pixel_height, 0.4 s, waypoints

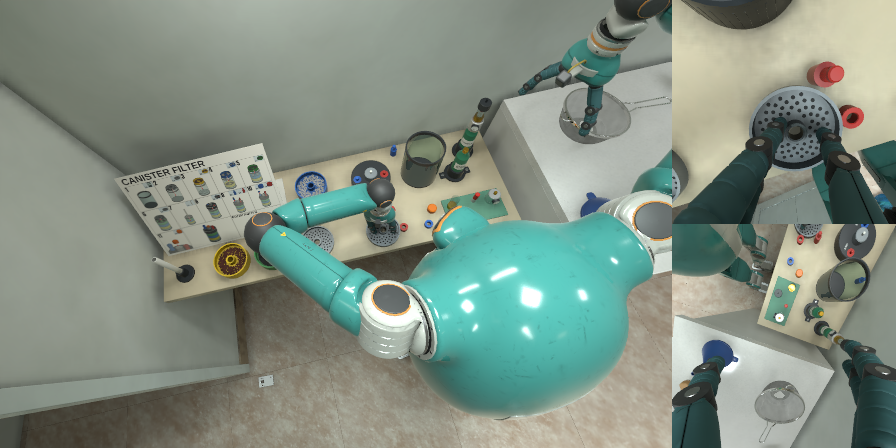R 418 571 480, -1 100 0, -59 0 81, 126, tips 0 -75 146, 12 74 147, -12 74 147. L 59 957 369, 2 100 0, 98 -2 -19, 38, tips 0 47 155, 12 -5 155, -12 -11 156. Base. Camera 988, -8 93 37, 100 8 0

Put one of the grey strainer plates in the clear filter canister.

R555106416499500500500 L378226032500500500505t500503500i500495502m500500500 B500500500
